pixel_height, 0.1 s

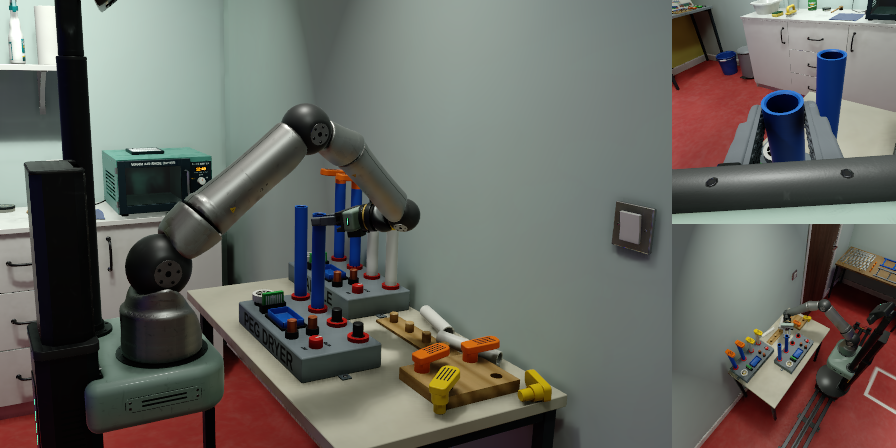R -30 366 1657, -86 18 48, 49 0 87, 33. Base. Camera 662, 0 22 98, 100 -2 0

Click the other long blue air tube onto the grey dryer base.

R320223285500500500489 B500500500
